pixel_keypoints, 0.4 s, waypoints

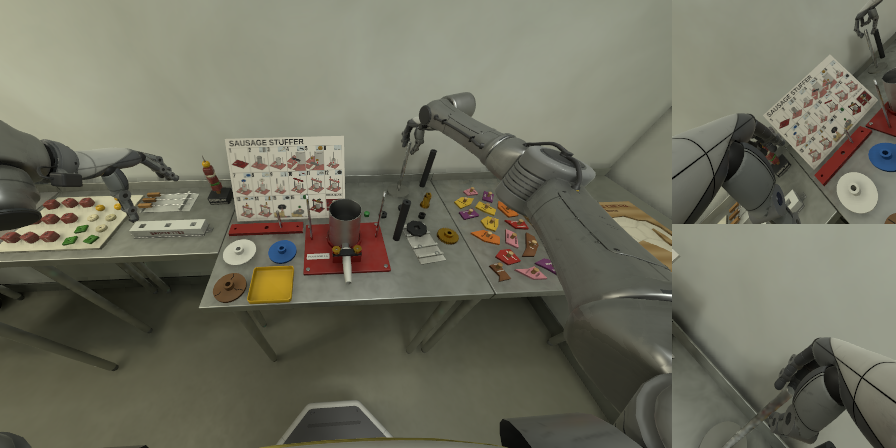R 277 -291 860, -5 56 83, -30 -80 52, 30, tips 15 28 134, 26 73 135, 6 74 135, -11 43 71. L -405 -64 508, 4 56 83, -20 82 -54, 104, tips 9 10 133, 25 -112 135, 6 -113 135, -11 -113 131. Base. Head -3 46. Camera 637, 0 -69 -72

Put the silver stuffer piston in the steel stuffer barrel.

R583342504574391508569381501t501506500i500492500m500494500r500500500 L272389500300489499335427500 B501500499 E499500
